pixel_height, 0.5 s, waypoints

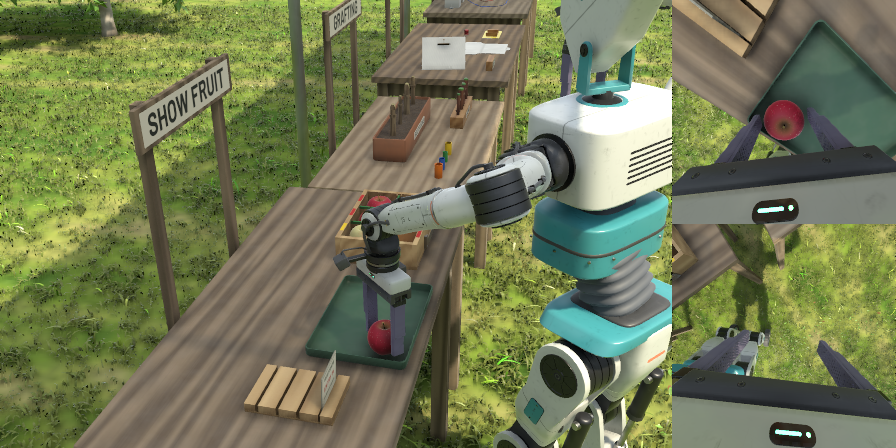R 624 599 1928, 0 100 0, 82 0 57, 128. L 58 887 1252, 0 100 0, -48 0 88, 86. Base. Camera 926, -2 45 89, 100 4 0

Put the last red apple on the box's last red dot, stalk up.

L383336038500500500475
